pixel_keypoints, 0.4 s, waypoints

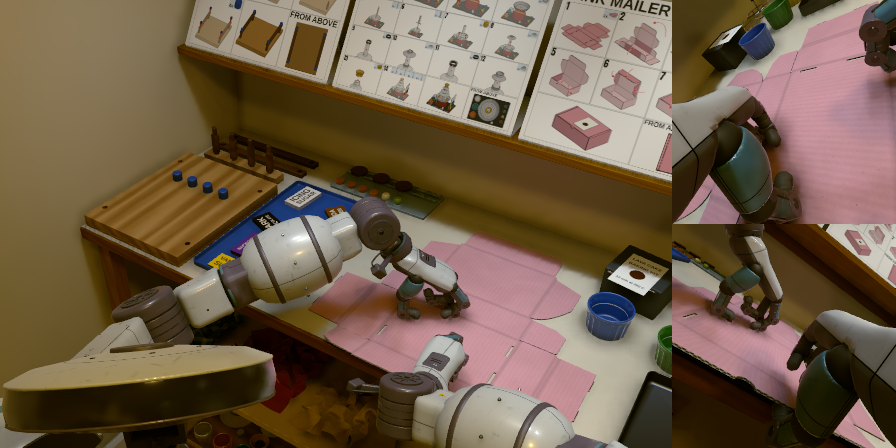R 198 283 1370, 26 50 83, 48 -81 34, 28, tips 23 24 134, 25 91 135, 8 54 93. L 190 190 1532, 1 82 57, -100 2 -2, 22, tips 24 -29 131, 25 -88 132, 8 -54 90. Base. Camera 1852, 0 -82 -57

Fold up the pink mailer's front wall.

R610642521611702516621674517t501503498i499500500m500500500 L595580507579649507602649507t501502502i500499503m500500499 B500500500
